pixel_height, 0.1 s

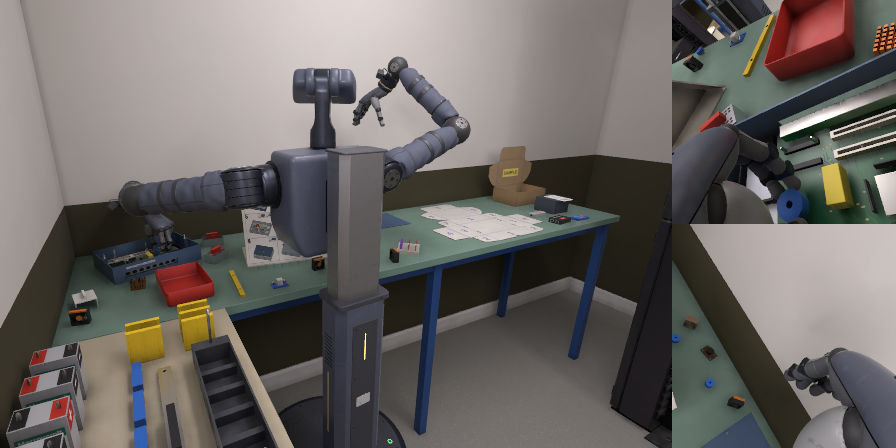R 125 85 1531, 0 100 0, -84 0 55, 96, tips 15 -12 123, 21 106 124, 4 106 125, -13 107 122, -28 104 102. L -615 506 1267, 0 100 1, -91 0 41, 22, tips 15 -27 125, 25 -63 126, 7 -65 125, -10 -43 56, -22 -42 51. Base. Camera 547, 0 31 95, 100 -1 0

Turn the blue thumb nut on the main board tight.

R367122462t500500500 L159248041499450500506t500503500i500496500m500496500r500500500l501501501
